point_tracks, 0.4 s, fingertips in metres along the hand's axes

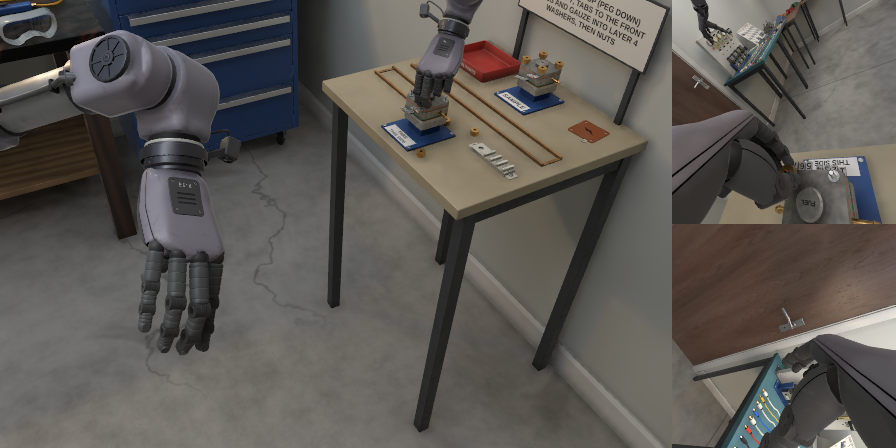R -171 85 660, -38 87 31, 56 48 -67, 96, tips 15 -12 123, 26 105 124, 5 106 125, -16 106 122, -40 102 103. L 192 -265 1357, -3 75 66, 50 -56 66, 7, tips 21 -36 123, 22 -60 125, 5 -56 124, -12 -41 57, -28 -39 52. Base. Camera 797, 3 -75 -66
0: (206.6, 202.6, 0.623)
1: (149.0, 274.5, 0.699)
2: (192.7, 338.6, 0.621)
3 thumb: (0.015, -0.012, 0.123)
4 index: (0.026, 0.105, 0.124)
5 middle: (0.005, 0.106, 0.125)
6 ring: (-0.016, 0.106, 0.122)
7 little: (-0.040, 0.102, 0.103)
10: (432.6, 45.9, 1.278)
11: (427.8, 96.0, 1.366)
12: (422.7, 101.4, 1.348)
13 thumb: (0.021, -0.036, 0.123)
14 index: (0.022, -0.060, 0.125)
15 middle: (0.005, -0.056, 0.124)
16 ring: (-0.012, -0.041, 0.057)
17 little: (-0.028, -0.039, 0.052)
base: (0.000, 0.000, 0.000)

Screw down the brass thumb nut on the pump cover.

0: (205.8, 202.6, 0.623)
1: (148.3, 274.4, 0.699)
2: (191.9, 338.6, 0.621)
10: (431.8, 45.1, 1.276)
11: (427.0, 95.1, 1.364)
12: (422.0, 100.4, 1.347)
13 thumb: (0.021, -0.035, 0.123)
14 index: (0.022, -0.061, 0.125)
15 middle: (0.005, -0.057, 0.124)
16 ring: (-0.012, -0.041, 0.058)
17 little: (-0.028, -0.040, 0.053)
